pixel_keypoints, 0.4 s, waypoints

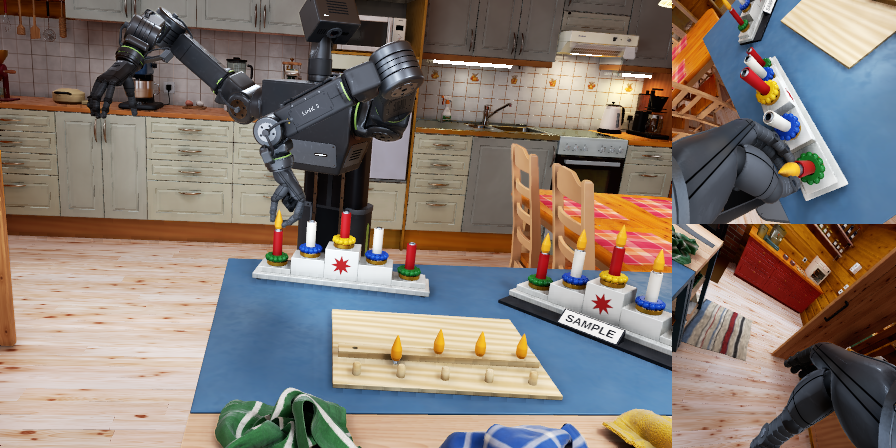R -492 -252 1336, -7 96 27, -42 22 -88, 81, tips 13 -10 103, 18 89 104, 3 90 105, -11 90 102, -24 88 86. L -126 -9 1322, -43 88 21, -90 -39 -20, 13, tips 12 -25 104, 20 -51 104, 5 -51 103, -8 -36 47, -18 -35 43. Base. Camera 480, 7 -96 -26

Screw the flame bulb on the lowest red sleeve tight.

R282251500299331500266334500 L466421503436487498452498502t500501500i500499500m500499500r500502502l500500501 B500500500
